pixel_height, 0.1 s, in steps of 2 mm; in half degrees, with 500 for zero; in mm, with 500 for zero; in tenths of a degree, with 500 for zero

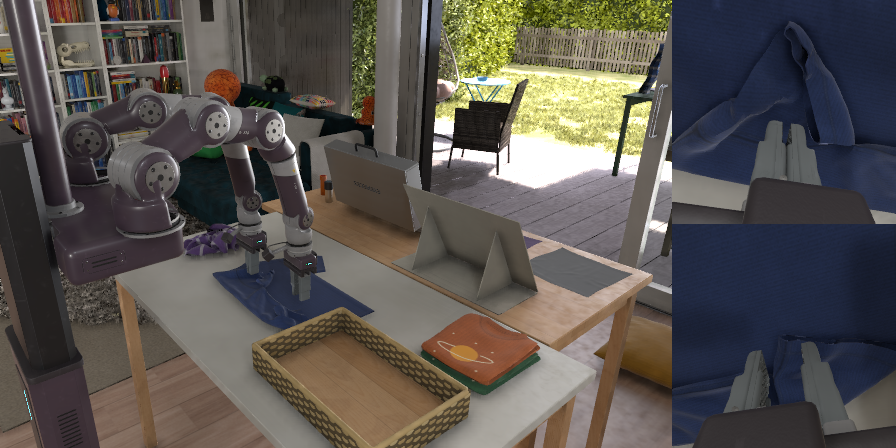R -98 740 1313, 0 100 0, 56 0 -83, 28. L -253 751 1480, -1 100 0, 63 0 -77, 5. Base. Camera 1602, 0 38 93, 100 0 0

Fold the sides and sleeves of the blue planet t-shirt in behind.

R298292431500505500500 L252268425500500500503
